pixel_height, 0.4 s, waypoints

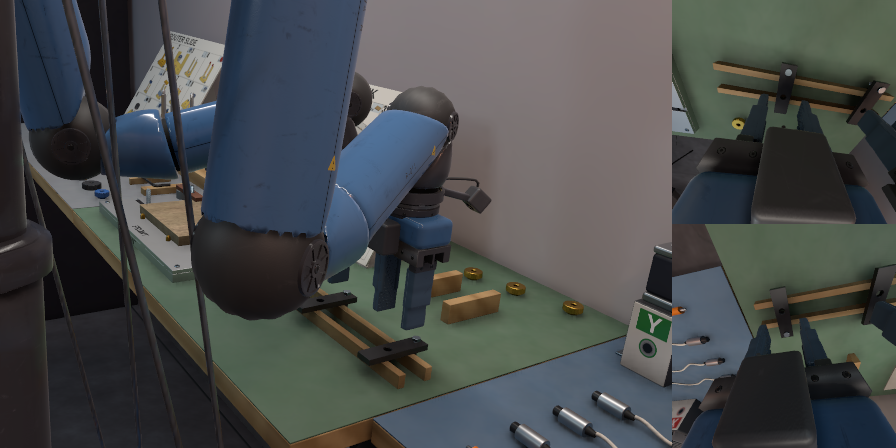R 104 352 768, 0 100 0, -56 0 83, 44. L 18 354 890, 0 100 1, 55 1 -83, 44. Base. Camera 429, 3 31 95, 100 -8 0

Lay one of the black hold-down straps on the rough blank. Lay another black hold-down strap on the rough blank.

R393342032 L325294032499500499500 B500500500
